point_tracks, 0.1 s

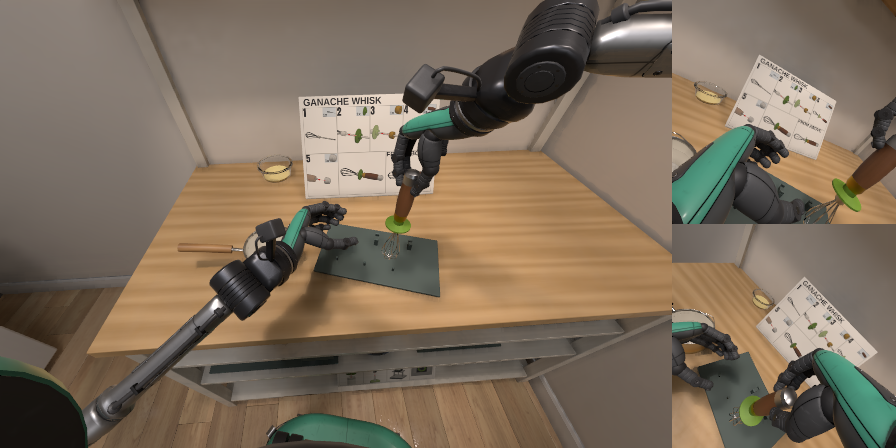R 121 -67 402, -1 72 70, -33 -66 67, 17, tips 15 30 124, 24 62 125, 6 62 125, -10 43 56, -22 42 51. L 18 5 476, 89 1 46, 30 74 -61, 55, tips 15 -11 124, 21 -82 125, 4 -82 125, -12 -82 122, -28 -84 109. Base. Head 9 41. Camera 522, -1 -70 -72
0: (430.0, 104.6, 0.318)
1: (415.4, 188.2, 0.389)
2: (403.2, 175.8, 0.414)
3: (0.015, 0.030, 0.124)
4: (0.024, 0.062, 0.125)
5: (0.006, 0.062, 0.125)
6: (-0.010, 0.043, 0.056)
7: (-0.022, 0.042, 0.051)
10: (283.0, 224.7, 0.422)
11: (350.6, 240.5, 0.454)
12: (338.1, 211.6, 0.499)
13: (0.015, -0.011, 0.124)
14: (0.021, -0.082, 0.125)
15: (0.004, -0.082, 0.125)
16: (-0.012, -0.082, 0.122)
17: (-0.028, -0.084, 0.109)
base: (0.000, 0.000, 0.000)
head: (0.151, 0.720)

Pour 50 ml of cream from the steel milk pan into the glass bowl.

0: (430.0, 104.4, 0.318)
1: (412.9, 185.5, 0.394)
2: (405.5, 178.0, 0.409)
3: (0.017, 0.051, 0.117)
4: (0.022, 0.052, 0.122)
5: (0.005, 0.052, 0.120)
6: (-0.010, 0.043, 0.055)
10: (269.1, 212.1, 0.422)
11: (332.1, 231.9, 0.476)
12: (319.9, 202.7, 0.515)
16: (-0.013, -0.082, 0.122)
